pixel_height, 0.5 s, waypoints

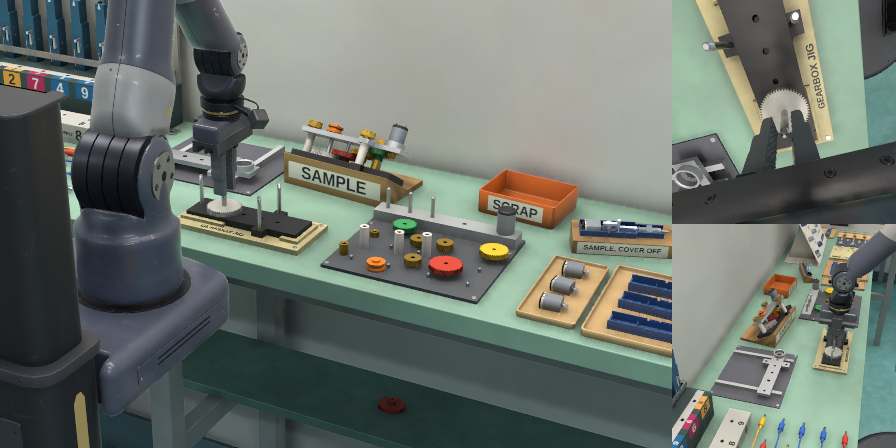R -172 719 1688, 0 100 1, -44 1 -90, 18. Base. Camera 782, 1 42 91, 100 -1 0

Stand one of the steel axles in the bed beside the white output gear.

R270154115 B500500500
